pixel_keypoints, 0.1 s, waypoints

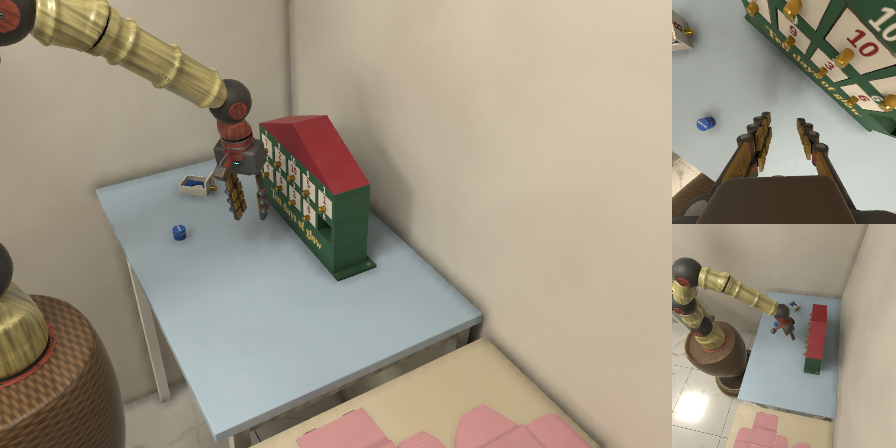R -186 -33 1350, 5 71 70, 96 17 -23, 42. Base. Camera 881, 1 -81 -59

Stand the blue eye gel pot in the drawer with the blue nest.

R373412526365481509393474530 B501500500
